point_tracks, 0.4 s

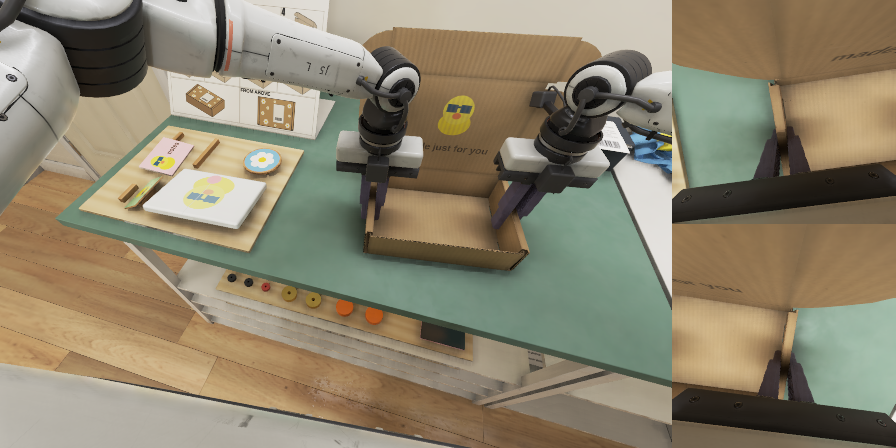R 315 -5 540, 0 61 79, 99 11 -9, 12. L 68 -25 569, 1 60 80, 99 11 -9, 12. Base. Head 9 53. Camera 1233, 0 -61 -79
0: (538.4, 172.4, 0.445)
1: (493.9, 219.3, 0.542)
2: (511.6, 221.2, 0.539)
10: (376.0, 163.7, 0.473)
11: (377.7, 211.1, 0.567)
12: (361.4, 209.3, 0.570)
base: (0.000, 0.000, 0.000)
head: (0.159, 0.917)

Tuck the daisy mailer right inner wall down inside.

0: (529.3, 184.4, 0.466)
1: (489.2, 228.0, 0.562)
2: (504.1, 229.6, 0.559)
10: (376.4, 163.9, 0.474)
11: (377.0, 211.1, 0.569)
12: (362.8, 209.6, 0.571)
